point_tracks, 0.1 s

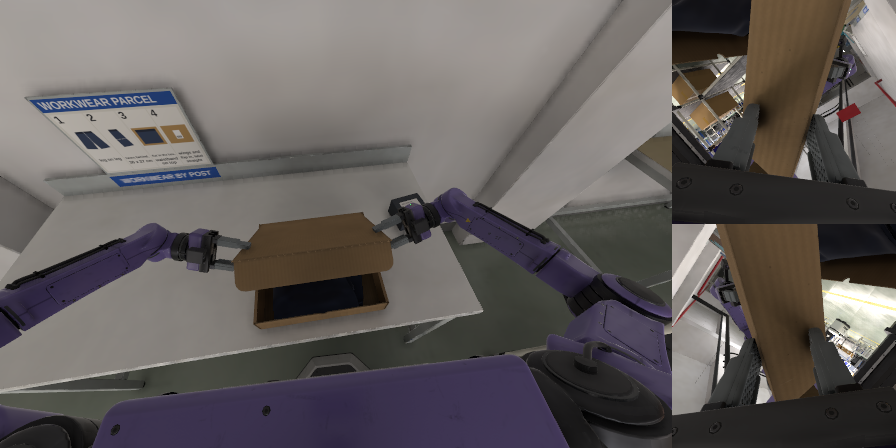R 123 38 602, -91 42 0, 41 87 27, 49. L -235 82 570, 97 18 16, 22 -95 -21, 48. Base. Head -6 54. Camera 742, 0 -58 -81
0: (421.1, 218.2, 0.602)
1: (376.1, 225.9, 0.593)
2: (385.1, 247.8, 0.611)
10: (192.2, 247.5, 0.551)
11: (244.5, 242.8, 0.563)
12: (241.1, 267.5, 0.578)
base: (0.000, 0.000, 0.000)
head: (-0.099, 0.949)

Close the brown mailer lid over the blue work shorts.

0: (420.8, 219.7, 0.603)
1: (375.9, 227.5, 0.594)
2: (384.7, 249.1, 0.613)
10: (193.0, 249.3, 0.552)
11: (245.2, 244.8, 0.565)
12: (241.8, 269.0, 0.580)
head: (-0.101, 0.949)
